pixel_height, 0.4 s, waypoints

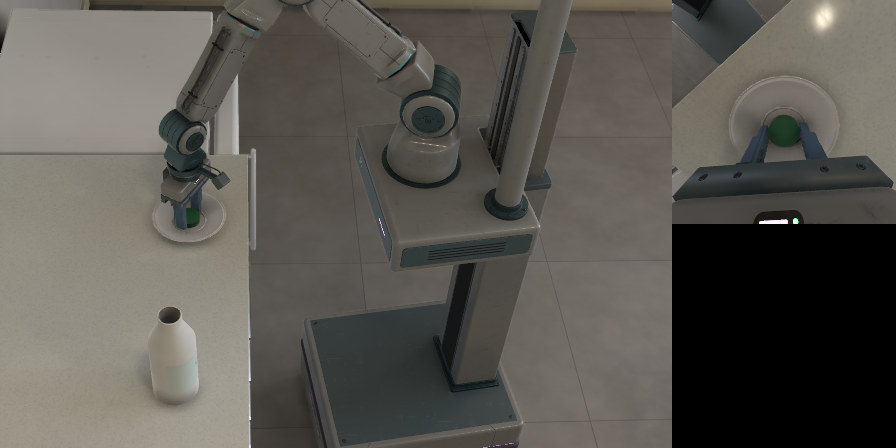R -210 1522 1474, 1 100 0, -46 1 -89, 43. Camera 1545, 4 72 69, 100 -6 0

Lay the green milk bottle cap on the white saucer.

R188214022500500500511
